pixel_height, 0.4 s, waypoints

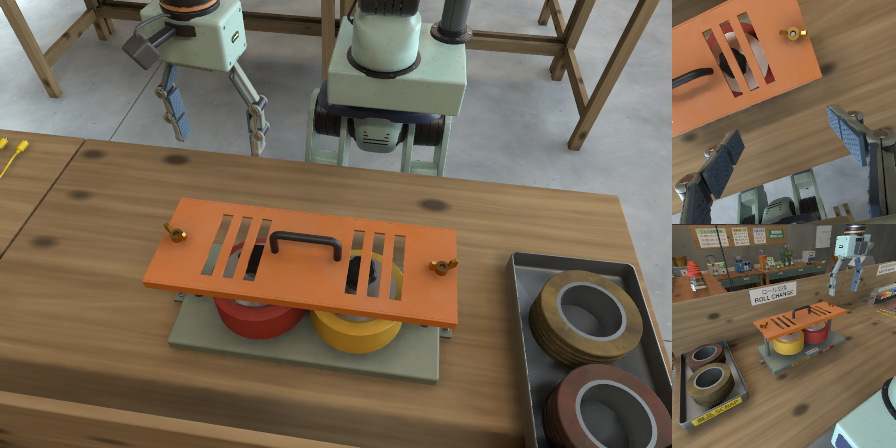R -158 436 512, -1 100 -2, -96 0 26, 100. Base. Camera 729, 1 77 63, 100 -1 0

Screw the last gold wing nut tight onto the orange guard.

R252093321501482500500 B500500500
